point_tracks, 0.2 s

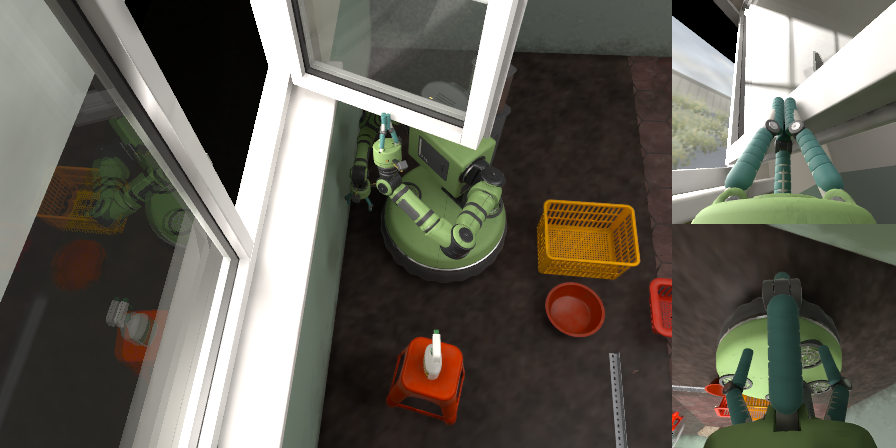R 113 -99 2390, 9 44 89, -61 -68 40, 102. L 139 -300 1548, -11 -75 -65, 99 -4 -12, 2. Camera 2463, -9 -44 -89
0: (359.5, 186.6, 2.283)
1: (369.8, 209.8, 2.366)
2: (352.2, 191.2, 2.414)
10: (386.4, 152.3, 1.626)
11: (388.2, 116.5, 1.546)
12: (380.4, 117.0, 1.549)

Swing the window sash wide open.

0: (359.5, 186.6, 2.283)
1: (369.8, 209.8, 2.366)
2: (352.2, 191.1, 2.415)
10: (389.3, 147.9, 1.631)
11: (391.6, 110.7, 1.558)
12: (384.5, 111.1, 1.561)
